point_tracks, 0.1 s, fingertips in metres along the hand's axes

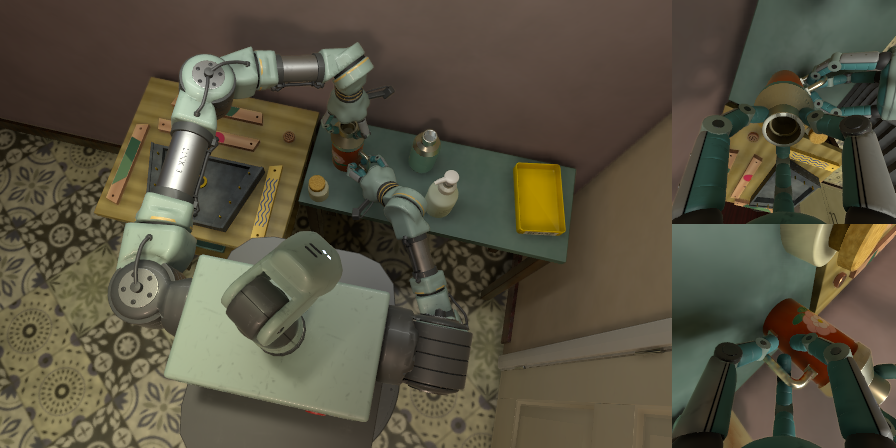R 63 -144 1286, -38 -47 80, -24 -78 -58, 17, tips 0 -16 147, 14 8 147, -14 9 147. L 29 -232 1205, 2 32 95, 69 68 -24, 39, tips 0 27 145, 24 -13 146, -23 -15 145. Base. Camera 1238, -1 -31 -95
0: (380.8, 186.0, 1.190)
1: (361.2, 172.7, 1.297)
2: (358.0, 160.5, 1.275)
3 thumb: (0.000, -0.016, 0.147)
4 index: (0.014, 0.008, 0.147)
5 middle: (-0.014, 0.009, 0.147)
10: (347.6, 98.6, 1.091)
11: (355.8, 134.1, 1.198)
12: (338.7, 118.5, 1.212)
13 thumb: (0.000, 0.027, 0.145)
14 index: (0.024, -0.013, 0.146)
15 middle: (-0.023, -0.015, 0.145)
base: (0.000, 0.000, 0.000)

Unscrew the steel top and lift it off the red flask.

0: (380.8, 186.2, 1.190)
1: (361.1, 172.6, 1.296)
2: (358.1, 160.8, 1.276)
3 thumb: (0.000, -0.016, 0.146)
5 middle: (-0.013, 0.008, 0.147)
10: (347.5, 98.3, 1.091)
11: (356.3, 127.5, 1.203)
12: (338.2, 124.6, 1.206)
13 thumb: (0.000, -0.002, 0.129)
14 index: (-0.011, 0.007, 0.120)
15 middle: (0.010, 0.007, 0.122)
